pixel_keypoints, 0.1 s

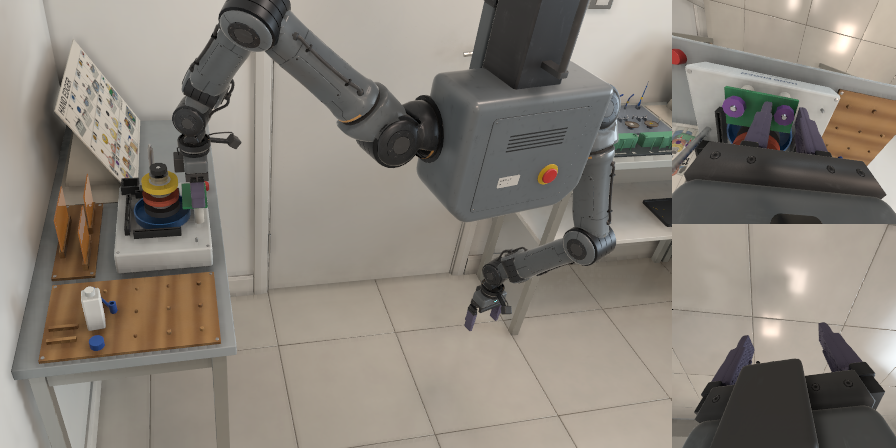R 457 302 1968, -8 79 61, 87 -24 43, 94. L -315 -62 1431, -8 79 61, 23 61 -76, 35. Base. Camera 1777, 8 -79 -61

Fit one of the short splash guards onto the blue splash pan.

L359380492363459492361438492 B500500500
